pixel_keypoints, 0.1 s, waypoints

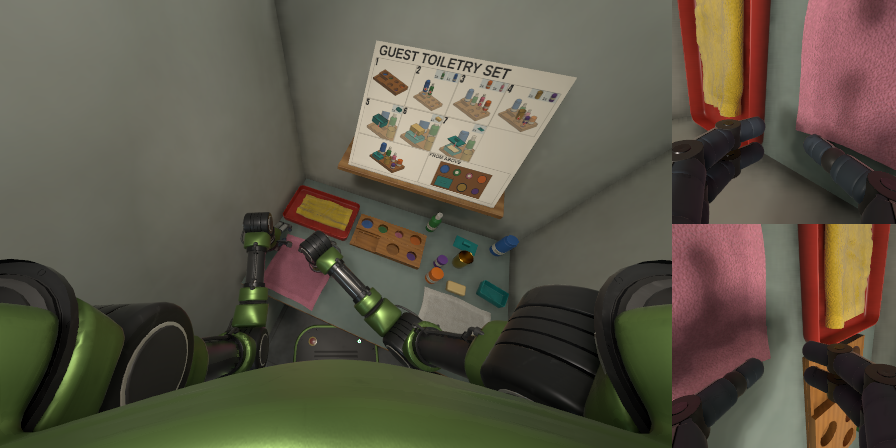R -27 110 889, 24 -10 97, 30 -94 -17, 31, tips 0 -25 146, 12 23 147, -12 23 147. L -210 43 926, 23 -10 97, -30 94 17, 31, tips 0 25 145, 12 -24 147, -12 -23 147. Base. Head 0 60. Camera 1709, 0 -50 -87

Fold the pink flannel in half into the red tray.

R482555496490549496493536498t500500500i500499500m500499500 L433525497447524496449511498t500500500i500500500m500501500 B500500500 E501500
